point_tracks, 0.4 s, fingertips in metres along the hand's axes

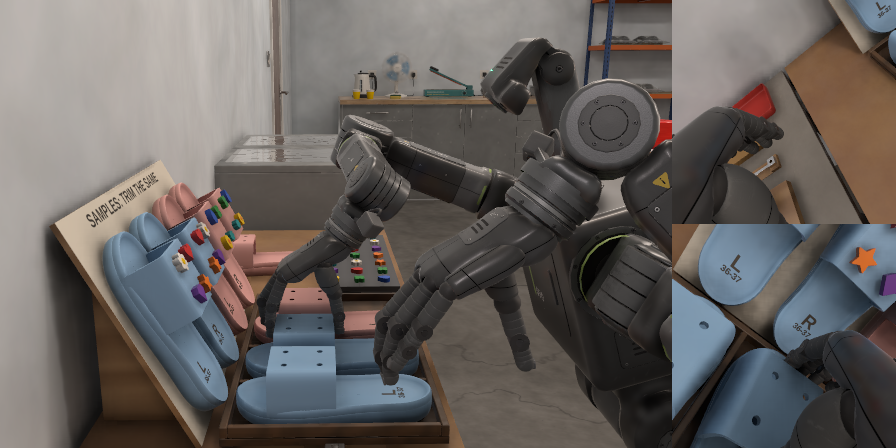R -45 146 943, 0 97 24, -100 1 -4, 80, tips 14 -2 125, 21 95 126, 4 93 126, -13 95 122, -28 91 108. L 104 115 566, 0 97 24, 100 -1 2, 96, tips 15 12 123, 21 -106 124, 4 -106 125, -13 -107 122, -28 -104 102. Base. Camera 432, 0 -97 -24
0: (302.1, 244.1, 0.915)
1: (338.5, 324.2, 0.945)
2: (268.4, 325.6, 0.942)
3 thumb: (0.014, -0.002, 0.125)
4 index: (0.021, 0.095, 0.126)
5 middle: (0.004, 0.093, 0.126)
6 ring: (-0.013, 0.095, 0.122)
7 little: (-0.028, 0.091, 0.108)
10: (462.1, 221.8, 0.537)
11: (523.0, 356.8, 0.567)
12: (388.4, 358.3, 0.565)
13 thumb: (0.015, 0.012, 0.123)
14 index: (0.021, -0.106, 0.124)
15 middle: (0.004, -0.106, 0.125)
16 ring: (-0.013, -0.107, 0.122)
17 little: (-0.028, -0.104, 0.102)
base: (0.000, 0.000, 0.000)

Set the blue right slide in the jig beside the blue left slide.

0: (302.3, 244.1, 0.915)
1: (342.2, 324.2, 0.946)
2: (264.7, 325.7, 0.941)
3 thumb: (0.014, -0.008, 0.124)
4 index: (0.021, 0.101, 0.126)
5 middle: (0.004, 0.102, 0.126)
6 ring: (-0.013, 0.103, 0.121)
7 little: (-0.028, 0.099, 0.105)
10: (462.0, 221.9, 0.537)
11: (522.9, 357.0, 0.567)
12: (388.3, 358.5, 0.564)
